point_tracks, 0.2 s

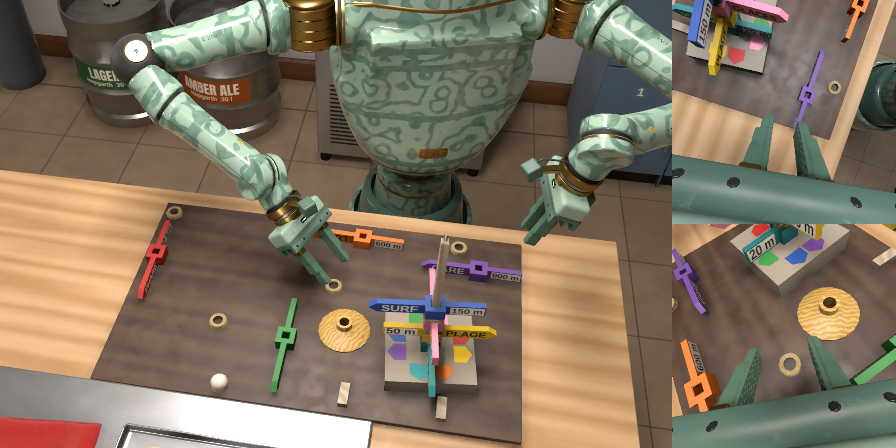R -6 77 1335, 60 76 26, -54 62 -57, 52. L 322 11 1222, -34 62 70, 6 -73 68, 24. Base. Camera 1890, -1 -68 -74
0: (291.0, 214.7, 1.304)
1: (342.5, 252.9, 1.356)
2: (320.7, 278.8, 1.315)
10: (571.4, 181.1, 1.138)
11: (528.6, 219.7, 1.237)
12: (531.8, 239.4, 1.208)
base: (0.000, 0.000, 0.000)

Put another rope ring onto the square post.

0: (291.6, 219.9, 1.314)
1: (342.6, 257.8, 1.365)
2: (320.7, 283.6, 1.324)
10: (571.3, 181.1, 1.138)
11: (528.5, 219.7, 1.237)
12: (531.7, 239.4, 1.208)
